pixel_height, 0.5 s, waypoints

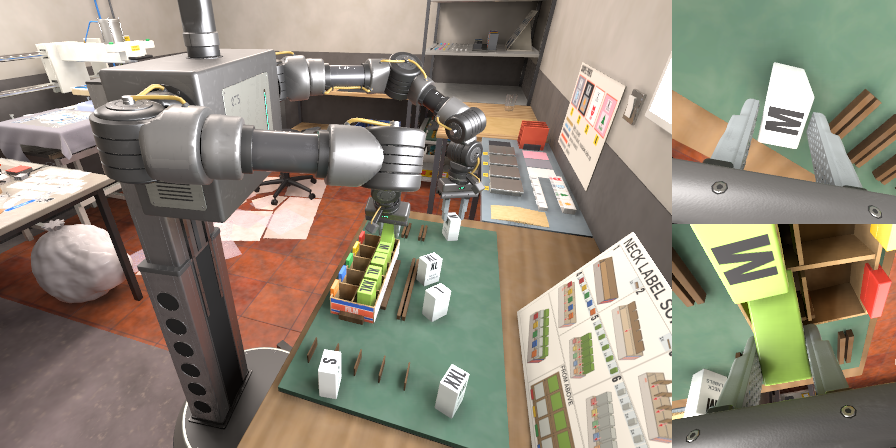R 145 549 877, 14 91 40, -94 0 34, 34. L 357 558 980, 0 100 0, -100 0 -10, 42. Base. Camera 648, -1 51 86, 100 1 0

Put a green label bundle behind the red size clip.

R390210166496500501466 L452215090500500500500 B500500499
